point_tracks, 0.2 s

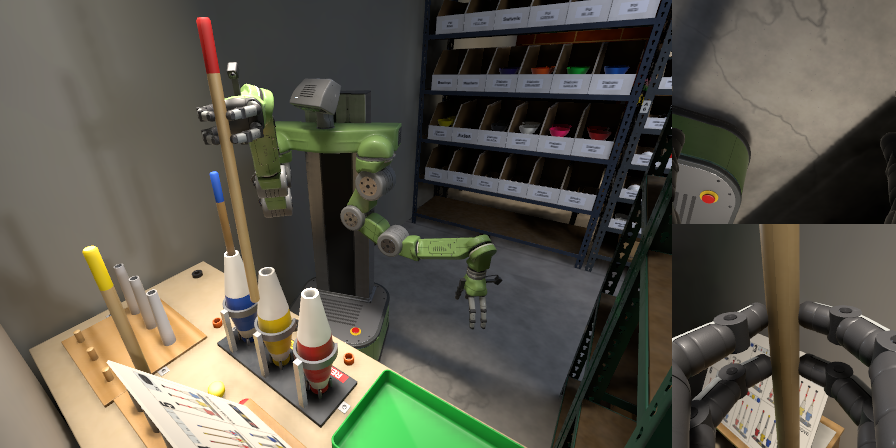R -178 -154 536, 2 45 -89, -100 5 0, 14, tips 18 -15 146, 18 15 146, -18 15 145, -18 -14 146. L 470 303 1184, 4 89 45, 1 45 -89, 126, tips 18 74 147, 18 -74 147, -18 -74 147, -18 74 147. Base. Camera 1341, -5 -89 -45
0: (240.6, 114.0, 0.643)
1: (233.9, 125.8, 0.536)
2: (212.9, 127.0, 0.536)
3: (0.018, -0.015, 0.146)
4: (0.018, 0.015, 0.146)
5: (-0.018, 0.015, 0.145)
6: (-0.018, -0.014, 0.146)
10: (473.5, 281.2, 1.129)
11: (476.5, 323.8, 1.118)
12: (461.4, 295.5, 1.249)
13: (0.018, 0.074, 0.147)
14: (0.018, -0.074, 0.147)
15: (-0.018, -0.074, 0.147)
16: (-0.018, 0.074, 0.147)
base: (0.000, 0.000, 0.000)

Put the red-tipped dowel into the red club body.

0: (269.6, 101.7, 0.637)
1: (257.8, 111.8, 0.530)
2: (245.2, 112.3, 0.532)
3: (0.018, -0.006, 0.142)
4: (0.018, 0.002, 0.140)
5: (-0.018, 0.003, 0.141)
6: (-0.018, -0.001, 0.140)
10: (473.4, 281.2, 1.129)
11: (476.5, 323.8, 1.118)
12: (461.4, 295.5, 1.249)
